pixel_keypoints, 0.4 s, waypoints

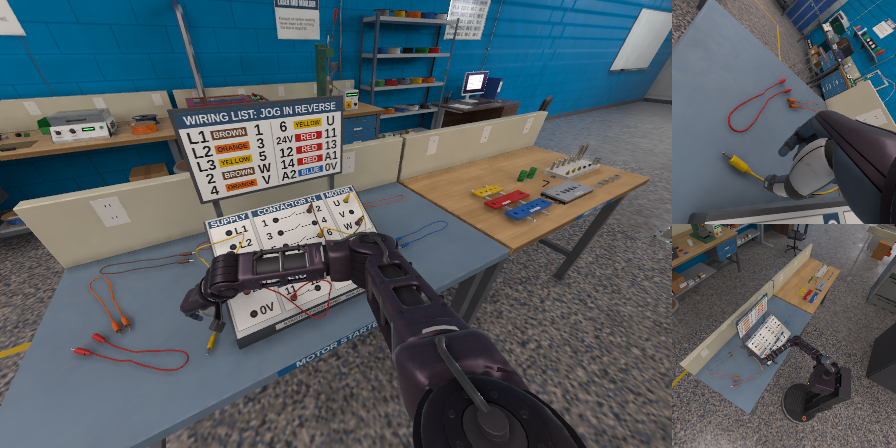R -295 217 573, -2 69 72, -100 -6 2, 15, tips 13 20 105, 13 59 106, 5 37 63, -8 34 55, -18 33 50. Base. Head -43 35. Camera 608, 0 -82 -58

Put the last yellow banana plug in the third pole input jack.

R354622579378656566367657563t500500500i500500500m501500500l500500500 E501500
